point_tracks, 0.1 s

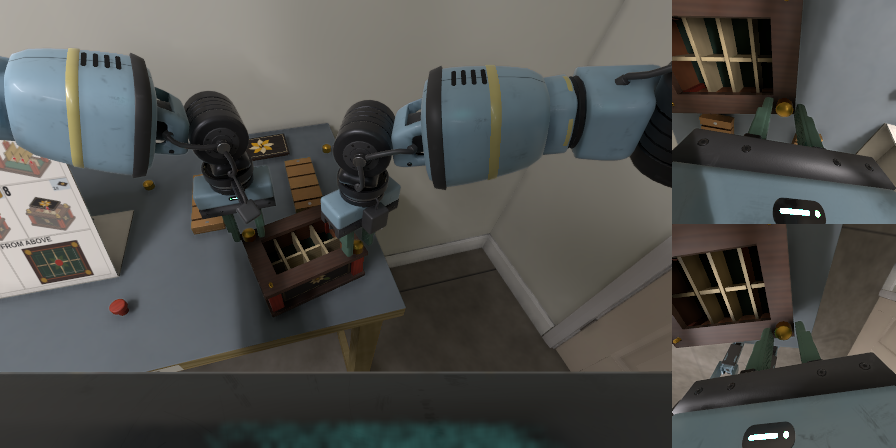R 37 32 555, 0 65 76, 83 -43 36, 31. L -153 13 571, -1 64 77, -97 20 -17, 32. Base. Head 0 50. Camera 541, 0 -64 -76
0: (360.7, 190.6, 0.463)
1: (344.2, 248.5, 0.545)
2: (368.5, 235.1, 0.564)
10: (231.1, 179.3, 0.479)
11: (232.4, 233.2, 0.567)
12: (262.1, 227.4, 0.576)
base: (0.000, 0.000, 0.000)
head: (0.000, 0.871)

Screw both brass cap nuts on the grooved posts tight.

0: (360.2, 189.7, 0.463)
1: (349.9, 252.0, 0.539)
2: (362.3, 230.4, 0.569)
10: (231.1, 178.7, 0.479)
11: (234.7, 238.2, 0.559)
12: (259.3, 222.2, 0.583)
head: (0.002, 0.870)
